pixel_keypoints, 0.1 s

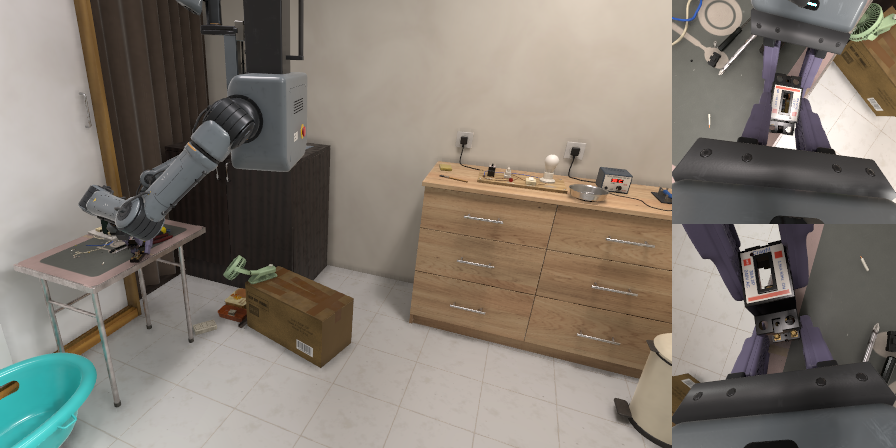R -738 101 1584, 0 95 -30, -100 -2 -5, 39. L -734 62 1525, -7 55 83, 100 1 8, 31. Base. Camera 733, 3 -93 -38

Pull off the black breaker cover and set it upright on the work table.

R310493500 L287495499302522498296522500 B500500500
